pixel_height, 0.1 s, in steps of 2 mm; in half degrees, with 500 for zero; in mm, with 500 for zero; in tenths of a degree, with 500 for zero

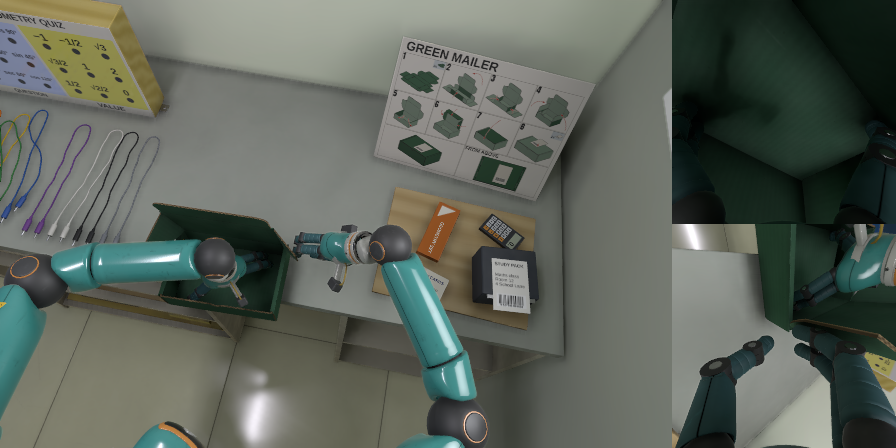R -35 896 351, -62 75 25, -76 -65 7, 21, tips 0 -20 145, 12 17 147, -12 19 147. L -212 1011 322, -7 99 14, -85 1 -52, 126, tips 0 95 133, 12 -93 134, -12 -93 134. Base. Camera 1855, 2 91 42, 100 -3 0

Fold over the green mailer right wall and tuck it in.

R292254482501503498501t500500500i500502500m500500500 L230281418499500502500t500498502i500502501m500500499 B500500500
